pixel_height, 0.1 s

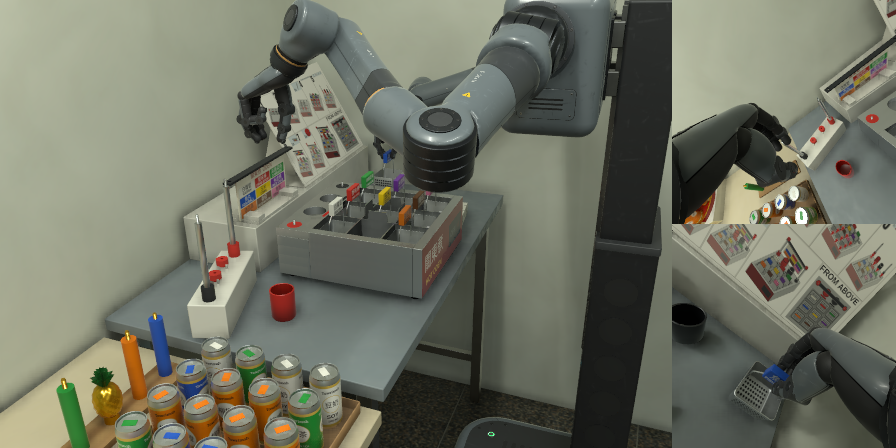R 129 615 1912, 1 100 0, -91 1 42, 11, tips 16 32 124, 25 59 125, 6 59 125, -13 40 66. L -137 321 1149, 0 100 0, 90 0 -43, 28, tips 17 -25 124, 25 -69 124, 6 -69 125, -13 -40 66. Base. Camera 741, -2 40 91, 100 5 0

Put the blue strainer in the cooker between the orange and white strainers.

R387153126500500500489t502513496i500497498m500494498r500500498 L269133420500500500499t500499500i500501500m500500500r500499499 B500500500
